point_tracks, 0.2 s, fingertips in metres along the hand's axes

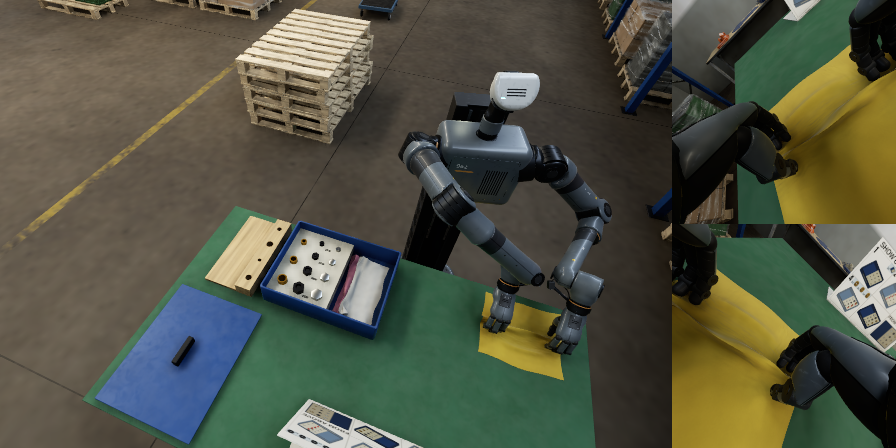R 541 331 1226, -2 62 79, -35 74 -58, 28, tips 17 25 123, 25 67 124, 6 72 125, -15 69 121. L 707 379 1191, -1 61 79, 35 -74 58, 28, tips 17 -25 124, 26 -72 125, 6 -68 124, -15 -68 121. Base. Camera 1985, 3 -65 -76
0: (509.0, 305.2, 1.132)
1: (495.6, 314.4, 1.240)
2: (494.4, 327.1, 1.212)
3 thumb: (0.017, 0.025, 0.123)
4 index: (0.025, 0.067, 0.124)
5 middle: (0.006, 0.072, 0.125)
6 ring: (-0.015, 0.069, 0.121)
10: (569.2, 323.8, 1.096)
11: (550.2, 331.6, 1.204)
12: (550.1, 345.1, 1.177)
13 thumb: (0.017, -0.025, 0.124)
14 index: (0.026, -0.072, 0.125)
15 middle: (0.006, -0.068, 0.124)
16 ring: (-0.015, -0.068, 0.121)
base: (0.000, 0.000, 0.000)

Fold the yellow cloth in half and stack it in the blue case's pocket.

0: (509.0, 304.4, 1.137)
1: (495.7, 313.5, 1.245)
2: (494.5, 325.5, 1.219)
4 index: (0.025, 0.068, 0.125)
5 middle: (0.006, 0.065, 0.124)
6 ring: (-0.014, 0.069, 0.121)
10: (568.4, 323.1, 1.102)
11: (549.6, 330.7, 1.211)
12: (549.4, 343.5, 1.185)
14 index: (0.025, -0.069, 0.125)
15 middle: (0.006, -0.069, 0.125)
16 ring: (-0.014, -0.068, 0.121)
